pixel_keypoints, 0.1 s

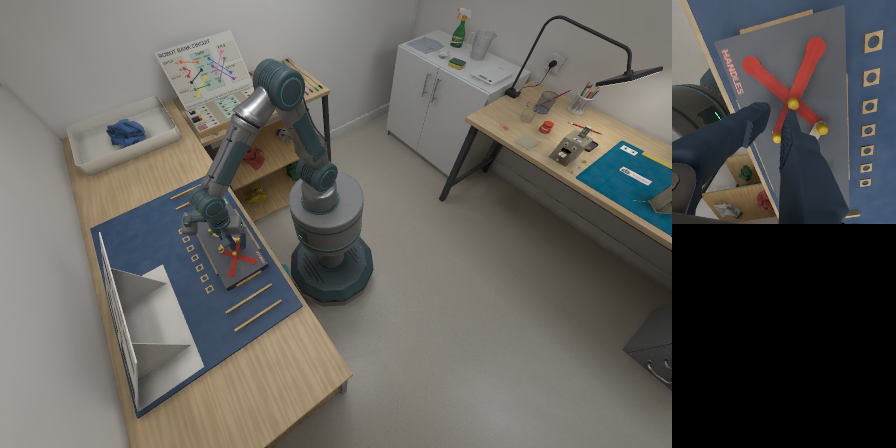R -360 77 997, 2 56 83, -100 9 -4, 19. Base. Camera 1778, -2 -56 -83

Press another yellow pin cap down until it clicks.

R387510494404537494393538494 B500500500
